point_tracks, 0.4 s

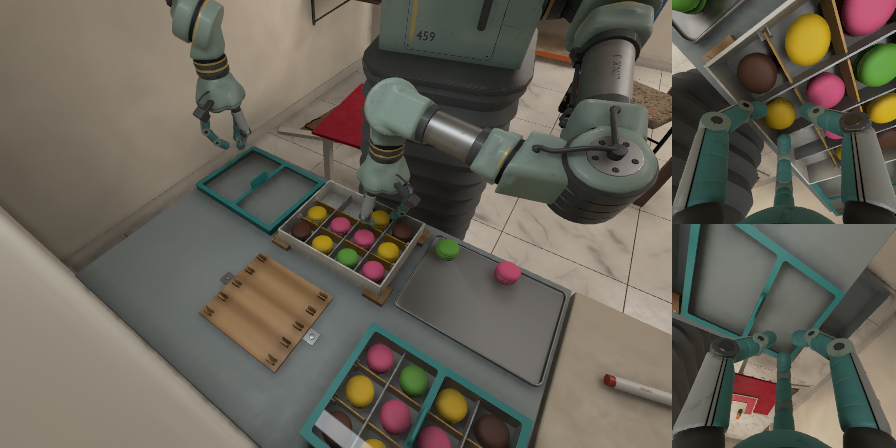R -224 -183 743, 2 66 75, -80 -44 41, 21, tips 0 -19 147, 16 9 146, -16 9 147. L 87 -22 693, 1 66 75, -57 62 -53, 43, tips 0 29 147, 26 -15 147, -25 -15 146. Base. Camera 553, -2 -66 -75
0: (217.4, 86.9, 0.653)
1: (239.2, 142.8, 0.734)
2: (226.4, 136.4, 0.751)
3: (0.000, -0.019, 0.147)
4: (0.016, 0.009, 0.146)
5: (-0.016, 0.009, 0.147)
10: (383.1, 166.2, 0.602)
11: (369.7, 221.7, 0.676)
12: (385.3, 203.1, 0.709)
13: (0.000, 0.029, 0.147)
14: (0.026, -0.015, 0.147)
15: (-0.025, -0.015, 0.146)
base: (0.000, 0.000, 0.000)

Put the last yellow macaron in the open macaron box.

0: (217.3, 86.8, 0.653)
1: (239.2, 142.7, 0.734)
2: (226.4, 136.3, 0.751)
4: (0.017, 0.009, 0.147)
5: (-0.017, 0.009, 0.147)
10: (384.9, 160.9, 0.595)
11: (371.1, 217.8, 0.668)
12: (387.0, 198.8, 0.702)
13: (0.000, 0.028, 0.146)
14: (0.026, -0.015, 0.146)
15: (-0.026, -0.015, 0.147)
